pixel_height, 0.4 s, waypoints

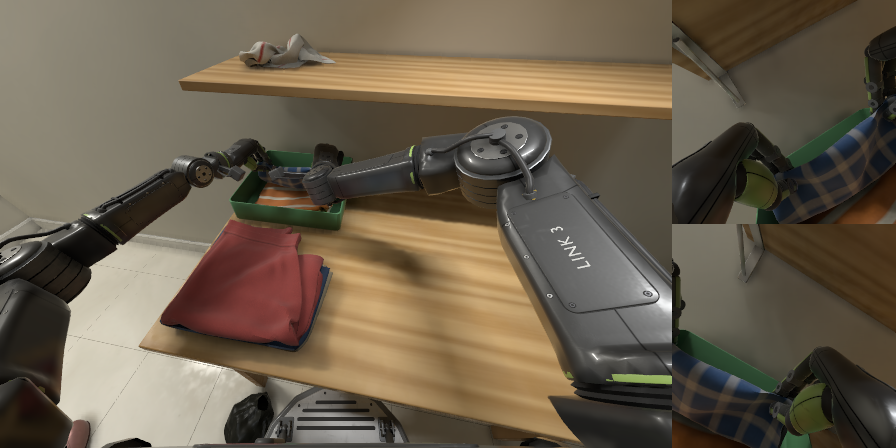R -42 362 580, -6 78 63, 13 -62 78, 0, tips 17 35 124, 22 50 125, 4 50 125, -13 47 122, -28 49 109. L -209 367 607, 36 78 51, -26 62 -74, 0, tips 15 -35 125, 21 -50 125, 4 -51 125, -12 -47 122, -28 -49 109. Base. Head 0 46. Camera 477, 0 72 69, 100 0 0

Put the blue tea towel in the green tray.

R319177095483500503500t502529487i496482491m500493496r500500500l500500500 L265173092484503506500t504470487i498518492m501506497r500500500l500500500 B500500500
